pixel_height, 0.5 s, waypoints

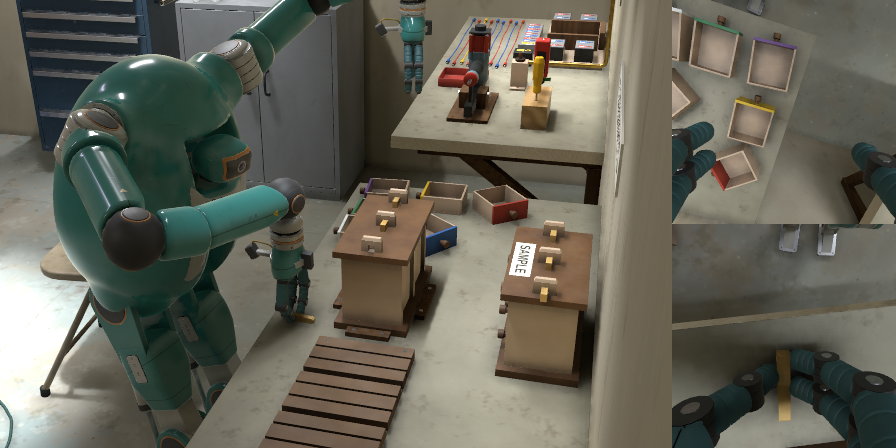R -100 868 1410, 1 100 5, 33 -5 94, 5, tips 0 -12 145, 12 11 146, -12 10 146. L 161 601 1974, 1 100 -1, 4 1 100, 103, tips 0 61 146, 12 -60 146, -12 -60 146. Base. Camera 885, -1 44 90, 100 2 0

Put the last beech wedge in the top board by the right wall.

R283277084500465500495t500528483i500480490m500478489 L411078284500500500501t500500500i500500500m500500500 B500500500
